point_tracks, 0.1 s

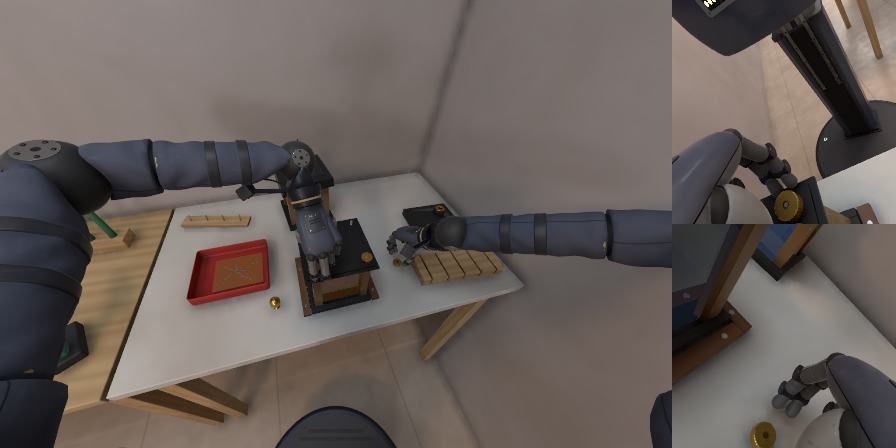R 189 97 683, 0 71 71, -45 -63 63, 37, tips 15 21 124, 24 73 126, 6 73 125, -10 40 66, -22 39 60. L -47 93 491, -1 71 71, -41 -65 64, 31, tips 15 -24 124, 24 -69 126, 6 -70 125, -10 -41 66, -22 -39 59. Base. Head 0 45. Camera 590, 0 -71 -70
0: (407.0, 227.5, 0.598)
1: (404.2, 262.3, 0.665)
2: (392.3, 248.6, 0.701)
3: (0.015, 0.021, 0.124)
4: (0.024, 0.073, 0.126)
5: (0.006, 0.073, 0.125)
6: (-0.010, 0.040, 0.066)
7: (-0.022, 0.039, 0.060)
10: (309.2, 227.5, 0.406)
11: (309.2, 257.4, 0.507)
12: (317.4, 275.5, 0.474)
13: (0.015, -0.024, 0.124)
14: (0.024, -0.069, 0.126)
15: (0.006, -0.070, 0.125)
16: (-0.010, -0.041, 0.066)
17: (-0.022, -0.039, 0.059)
base: (0.000, 0.000, 0.000)
head: (0.001, 0.782)

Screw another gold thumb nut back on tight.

0: (407.2, 227.5, 0.598)
1: (404.4, 262.4, 0.665)
2: (392.4, 248.7, 0.701)
6: (-0.010, 0.040, 0.065)
10: (308.8, 227.5, 0.405)
11: (304.8, 259.9, 0.501)
12: (322.1, 272.6, 0.479)
13: (0.014, -0.024, 0.124)
15: (0.006, -0.069, 0.125)
16: (-0.010, -0.040, 0.066)
17: (-0.021, -0.039, 0.059)
head: (0.002, 0.783)
